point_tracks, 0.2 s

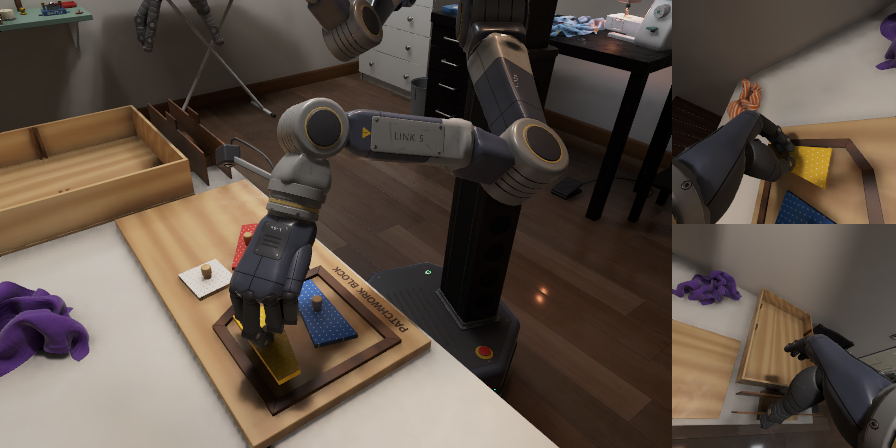R -262 -312 861, 1 83 56, -96 16 -23, 96, tips 15 -12 123, 21 106 124, 4 106 125, -13 107 122, -28 104 102. L -85 121 601, 1 83 56, 40 -51 76, 8, tips 15 -33 125, 23 -54 126, 6 -58 125, -10 -40 65, -21 -39 58. Camera 506, -1 -83 -56
0: (168.4, -37.9, 0.794)
1: (216.4, 37.8, 0.874)
2: (146.7, 43.4, 0.848)
3: (0.015, -0.012, 0.123)
4: (0.021, 0.106, 0.124)
5: (0.004, 0.106, 0.125)
6: (-0.013, 0.107, 0.122)
7: (-0.028, 0.104, 0.102)
10: (254.6, 243.2, 0.534)
11: (270.0, 316.7, 0.611)
12: (258.2, 332.1, 0.590)
13: (0.015, -0.033, 0.125)
14: (0.023, -0.054, 0.126)
15: (0.006, -0.058, 0.125)
16: (-0.010, -0.040, 0.065)
17: (-0.021, -0.039, 0.058)

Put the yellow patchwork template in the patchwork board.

0: (168.4, -37.9, 0.794)
1: (216.4, 37.8, 0.874)
2: (146.7, 43.3, 0.848)
10: (255.8, 250.9, 0.539)
11: (270.1, 324.1, 0.615)
12: (260.2, 337.3, 0.597)
13: (0.015, -0.036, 0.124)
14: (0.023, -0.053, 0.125)
15: (0.007, -0.056, 0.125)
